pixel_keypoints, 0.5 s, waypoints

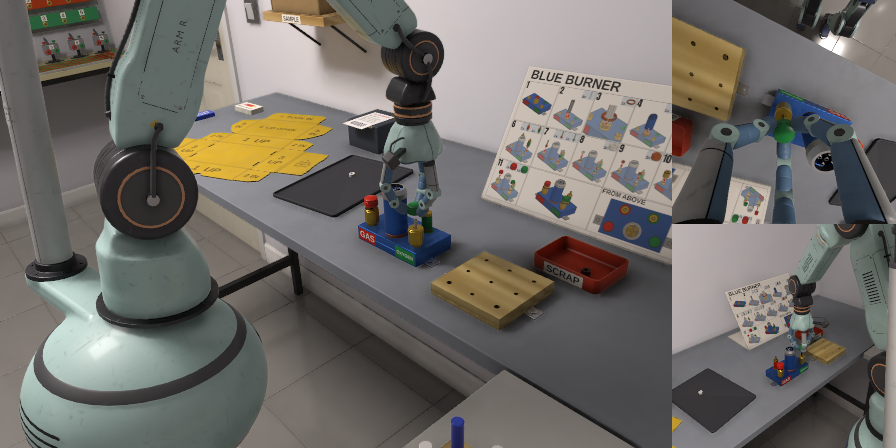R 133 -32 976, 8 88 46, -52 -36 78, 20, tips 0 -18 146, 16 9 146, -16 9 146. Base. Camera 1404, -9 -88 -46

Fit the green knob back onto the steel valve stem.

R576379504583484506571473502t500533477i462478465m539477464 B500500500
